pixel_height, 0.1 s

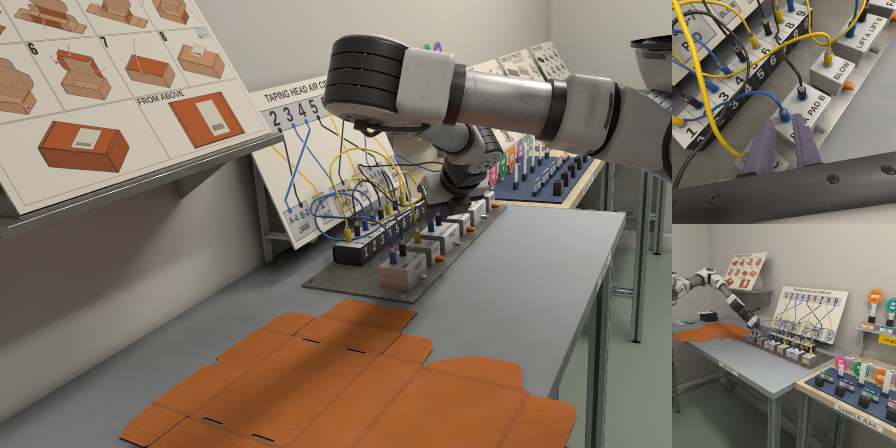R 161 367 1161, -21 69 70, 96 -1 29, 20. Base. Camera 458, -3 30 95, 100 9 0

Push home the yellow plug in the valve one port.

R442195133 B500500500
